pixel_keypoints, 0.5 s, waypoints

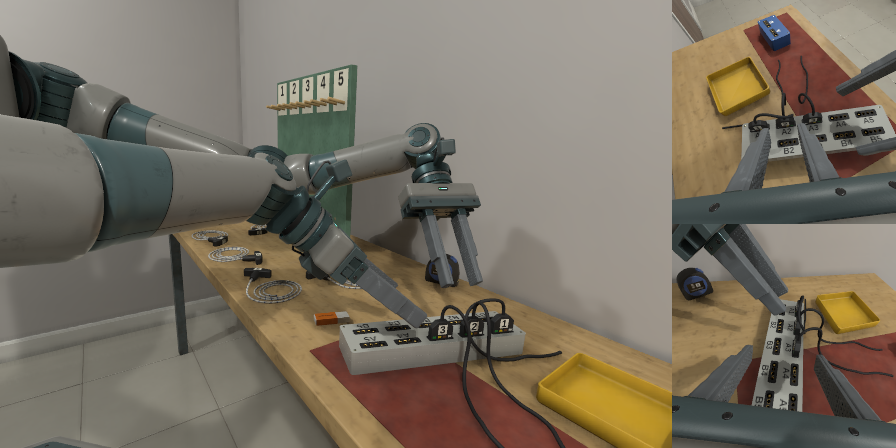R 95 112 523, 73 60 33, 23 24 -94, 90. L 199 86 566, 13 90 -42, -97 3 -23, 40. Camera 321, 3 -97 -24

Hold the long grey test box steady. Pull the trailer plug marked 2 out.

R526568527566611522599663526 L607501486608606484642601484
